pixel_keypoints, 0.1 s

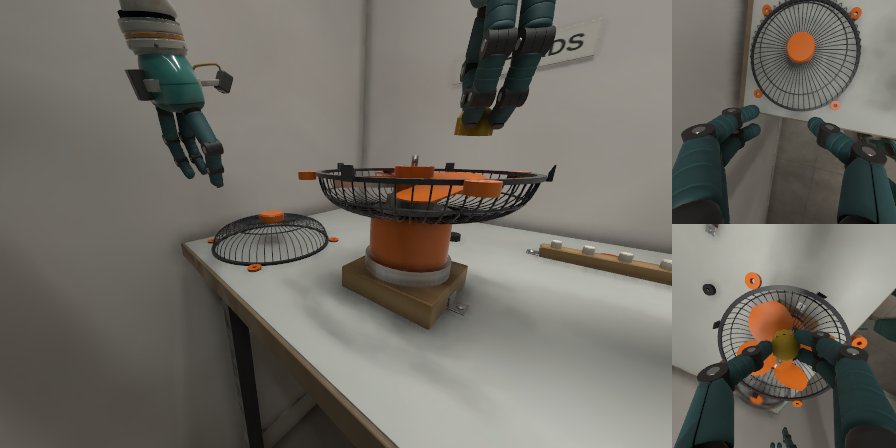R 140 -112 219, 1 92 40, -22 39 -89, 23, tips 0 -20 145, 12 19 147, -12 21 146. L -206 -82 352, 2 83 56, 77 34 -53, 53, tips 0 35 145, 12 -35 147, -12 -34 146. Base. Head 15 16. Camera 165, 0 -96 -27

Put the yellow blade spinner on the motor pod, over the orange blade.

R624121618597337533611332596t500516493i500490497m500485495 L336286501380430497358413504t500500500i500499500m500499500 B500500500
